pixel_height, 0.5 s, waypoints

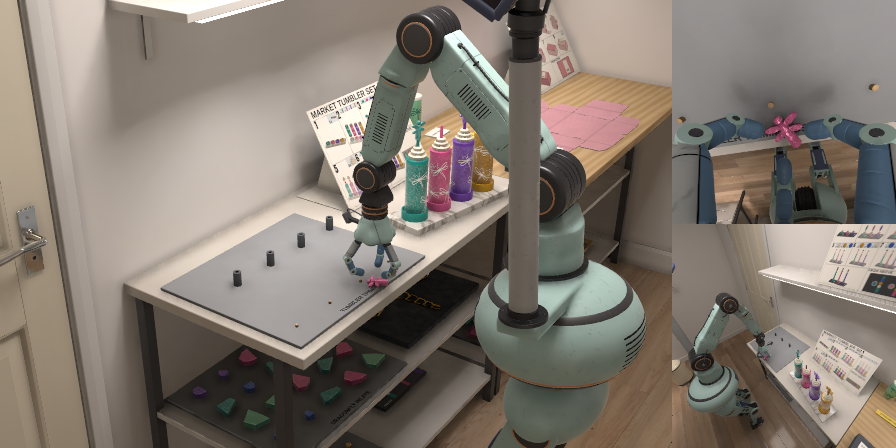R 85 1018 1813, 1 100 -1, 97 -1 23, 49, tips 0 -32 133, 28 16 132, -28 16 133. Base. Camera 1057, 0 44 90, 100 0 0

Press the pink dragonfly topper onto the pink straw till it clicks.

R374284008500500500501t500500500i500500500m500500500
